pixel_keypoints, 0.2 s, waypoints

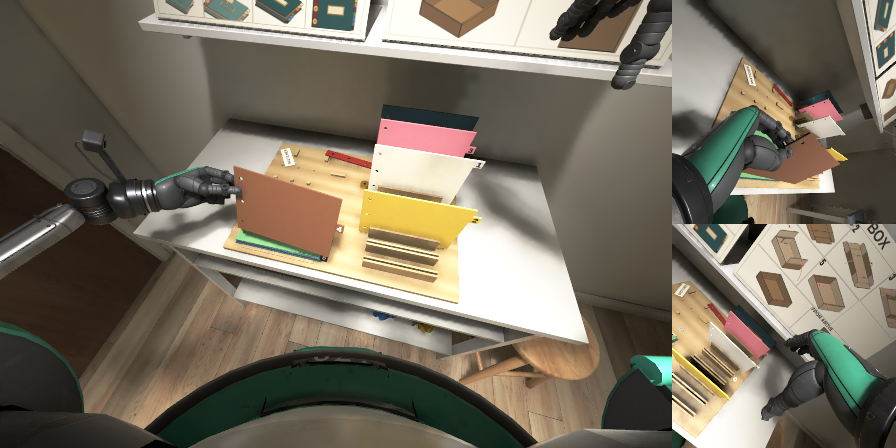R 278 -190 262, 0 56 83, 2 -83 56, 96, tips 15 -12 123, 21 106 124, 4 106 125, -13 107 122, -28 104 102. L -194 -69 471, 98 20 -3, -14 57 -81, 0, tips 14 -41 123, 24 -52 125, 6 -53 125, -10 -43 56, -22 -42 51. Base. Head 1 52. Camera 525, 0 -55 -83

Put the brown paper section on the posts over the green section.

R886069500786277501725207500 L346420543399441541404438546t509454467i493525485m498524483r500501500l500500500 B500500501 E500500
